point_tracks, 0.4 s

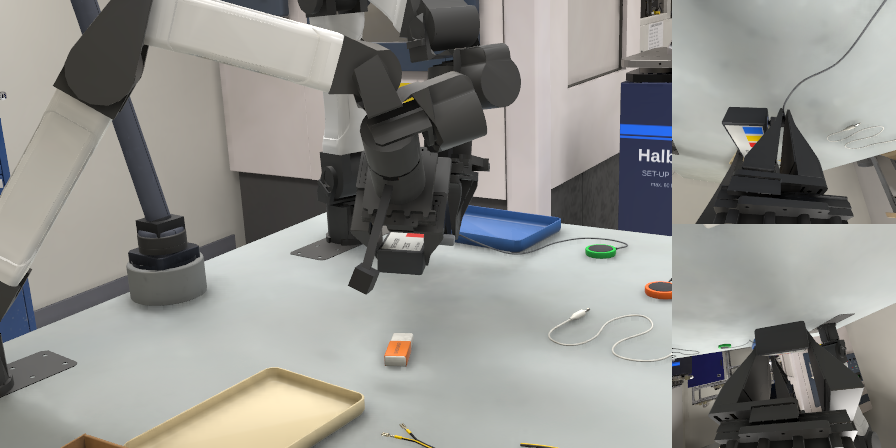R 77 36 1029, 17 48 86, -97 -6 22, 52. L 145 8 1111, -5 100 3, 93 6 -37, 6. Camera 392, -7 -96 -27
0: (390.2, 202.1, 0.926)
1: (433.1, 256.2, 1.021)
2: (371.6, 252.3, 1.037)
10: (456.6, 132.7, 1.108)
11: (461.6, 229.8, 1.106)
12: (441.2, 228.6, 1.116)

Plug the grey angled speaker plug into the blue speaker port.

0: (393.0, 205.0, 0.922)
1: (430.8, 259.7, 1.018)
2: (378.0, 255.5, 1.032)
10: (458.1, 136.8, 1.106)
11: (458.8, 233.9, 1.105)
12: (443.2, 232.6, 1.112)
